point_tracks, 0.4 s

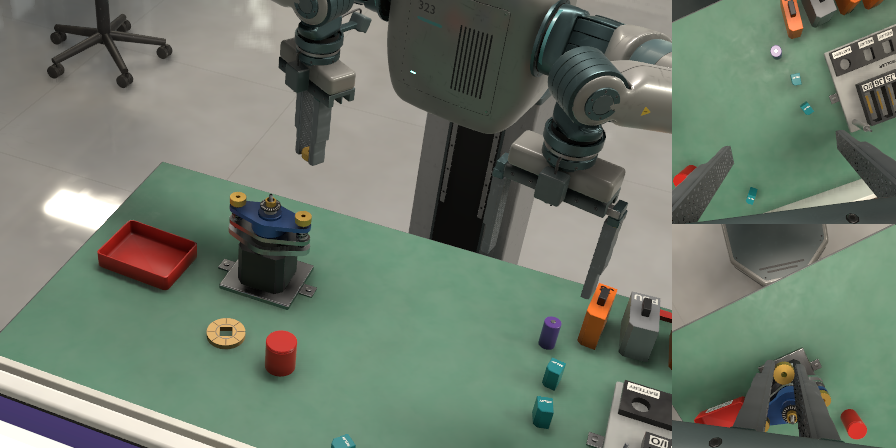R -40 -113 1509, -8 78 62, 59 54 -60, 24. L 258 50 1243, -8 78 62, 83 40 -40, 128. Camera 1051, 8 -78 -62
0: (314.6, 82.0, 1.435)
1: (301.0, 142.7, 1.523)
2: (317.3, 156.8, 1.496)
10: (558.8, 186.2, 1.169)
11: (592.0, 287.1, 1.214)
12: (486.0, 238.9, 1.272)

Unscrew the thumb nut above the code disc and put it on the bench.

0: (327.5, 120.5, 1.514)
1: (323.2, 179.7, 1.596)
2: (320.3, 186.5, 1.581)
10: (558.6, 186.1, 1.169)
11: (592.1, 287.0, 1.214)
12: (486.0, 238.9, 1.272)
